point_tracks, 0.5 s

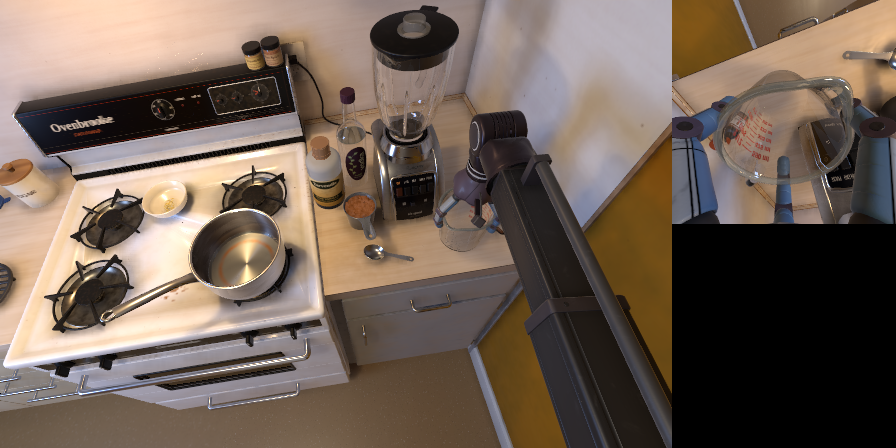R 289 -24 779, 11 50 86, -76 -52 40, 104, tips 0 -63 147, 53 31 147, -49 27 147. Camera 1685, -11 -56 -82
0: (477.2, 179.7, 0.676)
1: (490.4, 226.6, 0.754)
2: (440.1, 198.5, 0.804)
3: (0.000, -0.063, 0.147)
4: (0.053, 0.031, 0.147)
5: (-0.049, 0.027, 0.147)

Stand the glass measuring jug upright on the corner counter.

0: (474.4, 189.1, 0.697)
1: (484.4, 231.9, 0.779)
2: (441.5, 207.5, 0.822)
3: (0.001, -0.025, 0.143)
4: (0.008, -0.003, 0.133)
5: (-0.011, 0.001, 0.135)
